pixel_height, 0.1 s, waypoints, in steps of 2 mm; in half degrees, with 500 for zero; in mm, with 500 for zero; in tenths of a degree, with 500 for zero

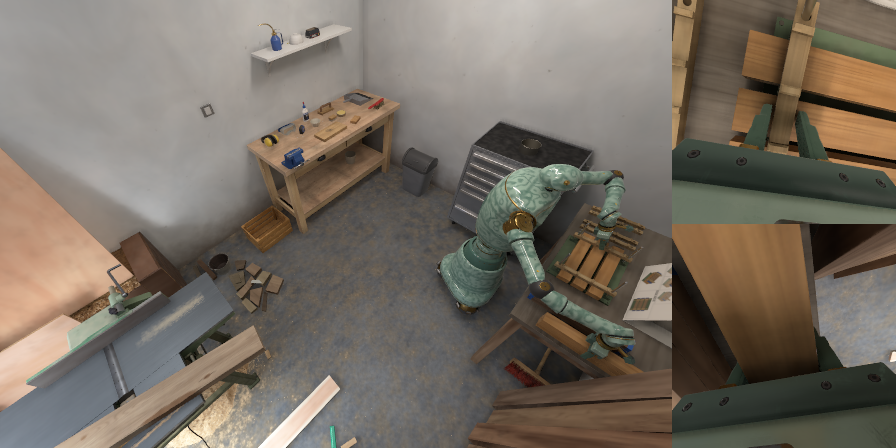R 1034 1394 370, 0 100 1, -72 0 -69, 55. L 1399 1344 904, 26 92 -28, -73 0 -69, 32. Base. Camera 2236, -6 75 66, 100 8 0

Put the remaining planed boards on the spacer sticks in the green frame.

R590346441499501500490 L602245445501499501514 B500501500
